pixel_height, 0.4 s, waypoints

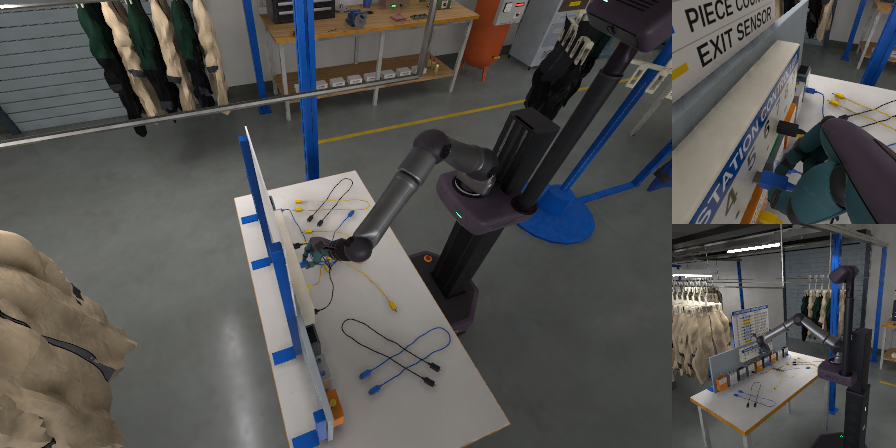R -84 879 586, -51 84 -18, -34 0 94, 4, tips 14 33 124, 16 58 125, 6 45 62, -10 43 56, -22 41 51. Base. Camera 1087, 1 76 65, 100 -1 0

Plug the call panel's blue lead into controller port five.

R304262207500500500496t505526490i504473488m500500501r500499501l500500501 B500500500
